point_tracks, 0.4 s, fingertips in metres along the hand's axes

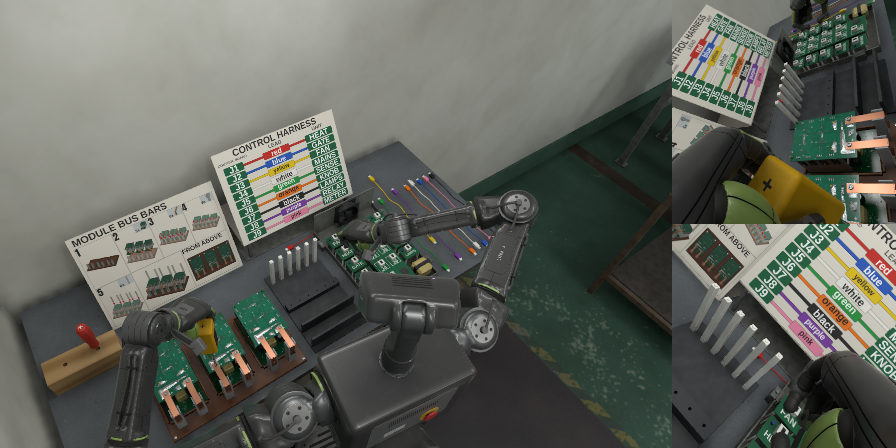R 46 78 1441, -13 58 81, -77 -57 28, 9, tips 17 30 106, 18 64 108, 6 43 74, -10 40 66, -22 39 59. L -309 252 1137, -2 63 78, -41 70 -58, 32, tips 32 -22 124, 19 -72 126, 4 -65 123, -13 -64 121, -27 -66 109. Base. Camera 1339, 5 -63 -78
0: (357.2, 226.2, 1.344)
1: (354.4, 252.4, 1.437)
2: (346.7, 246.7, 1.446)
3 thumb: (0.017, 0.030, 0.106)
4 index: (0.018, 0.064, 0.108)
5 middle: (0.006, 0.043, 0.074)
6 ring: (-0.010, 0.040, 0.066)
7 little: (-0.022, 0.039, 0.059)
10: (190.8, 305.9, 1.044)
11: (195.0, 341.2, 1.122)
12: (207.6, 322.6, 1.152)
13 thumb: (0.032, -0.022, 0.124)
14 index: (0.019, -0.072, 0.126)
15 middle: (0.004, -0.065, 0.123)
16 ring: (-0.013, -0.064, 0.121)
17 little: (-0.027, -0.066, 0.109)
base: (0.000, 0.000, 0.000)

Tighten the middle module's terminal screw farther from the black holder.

0: (357.5, 226.2, 1.345)
1: (354.6, 252.4, 1.437)
2: (346.9, 246.7, 1.445)
3 thumb: (0.017, 0.029, 0.106)
4 index: (0.017, 0.064, 0.107)
5 middle: (0.006, 0.044, 0.074)
7 little: (-0.021, 0.039, 0.058)
10: (192.4, 307.4, 1.048)
11: (198.1, 340.1, 1.129)
12: (207.4, 327.0, 1.151)
13 thumb: (0.011, -0.063, 0.108)
14 index: (0.020, -0.043, 0.116)
15 middle: (0.005, -0.057, 0.120)
16 ring: (-0.013, -0.063, 0.121)
17 little: (-0.028, -0.066, 0.109)
